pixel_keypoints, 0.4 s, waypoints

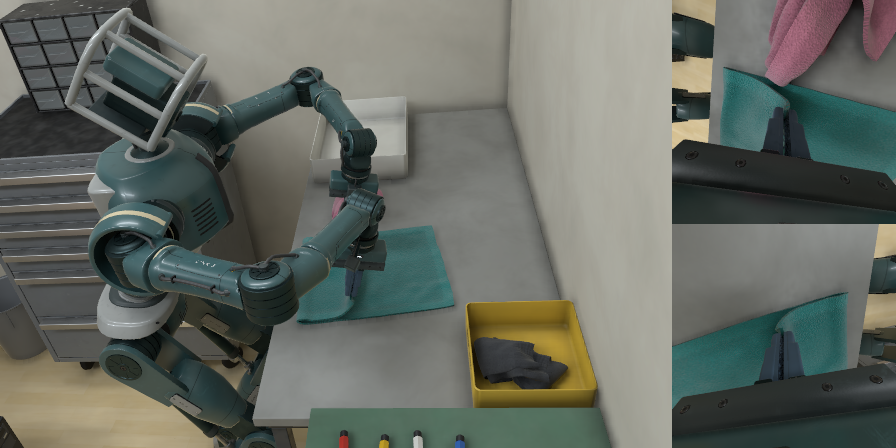R 32 137 1346, -12 81 57, -99 -9 -8, 3. L 31 -12 1550, -11 81 58, 99 8 7, 4. Base. Camera 1769, -12 -80 -58

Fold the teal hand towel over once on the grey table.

R541546518535612517527611517 L532445517528506516521505516 B500500500
